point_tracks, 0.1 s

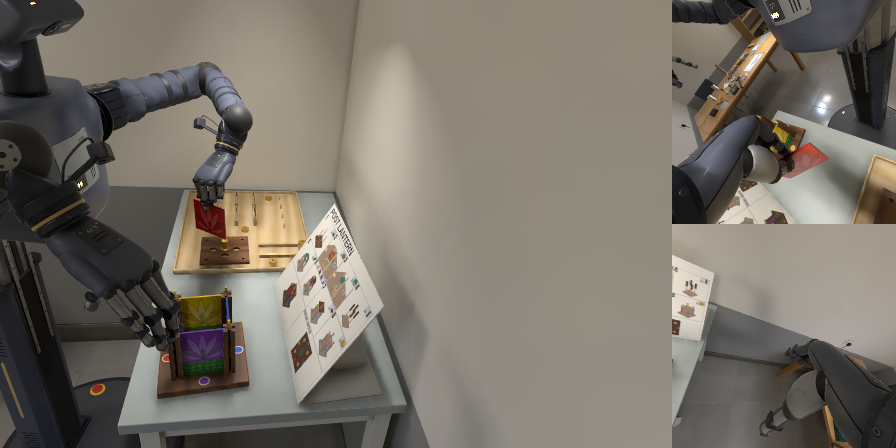R -254 114 549, -11 86 50, 96 23 -18, 96, tips 15 -12 123, 21 106 124, 4 106 125, -13 107 122, -28 104 102. L -316 -47 1094, -11 86 50, 39 -43 82, 0, tips 16 -39 125, 17 -54 126, 7 -44 68, -10 -42 61, -21 -40 55. Base. Camera 817, 11 -86 -50
0: (118.3, 232.8, 0.489)
1: (91.7, 302.4, 0.559)
2: (173.1, 326.8, 0.538)
3: (0.015, -0.012, 0.123)
4: (0.021, 0.106, 0.124)
5: (0.004, 0.106, 0.125)
6: (-0.013, 0.107, 0.122)
7: (-0.028, 0.104, 0.102)
10: (205.9, 159.0, 1.034)
11: (210.3, 202.5, 1.102)
12: (205.3, 205.6, 1.086)
13: (0.016, -0.039, 0.125)
14: (0.017, -0.054, 0.126)
15: (0.007, -0.044, 0.068)
16: (-0.010, -0.042, 0.061)
17: (-0.021, -0.040, 0.055)
base: (0.000, 0.000, 0.000)

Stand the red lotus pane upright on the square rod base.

0: (118.2, 232.8, 0.489)
1: (91.6, 302.4, 0.559)
2: (173.0, 326.8, 0.538)
10: (200.1, 164.3, 0.996)
11: (205.5, 209.1, 1.063)
12: (199.2, 212.1, 1.048)
13: (0.017, -0.043, 0.124)
14: (0.017, -0.049, 0.124)
16: (-0.011, -0.042, 0.060)
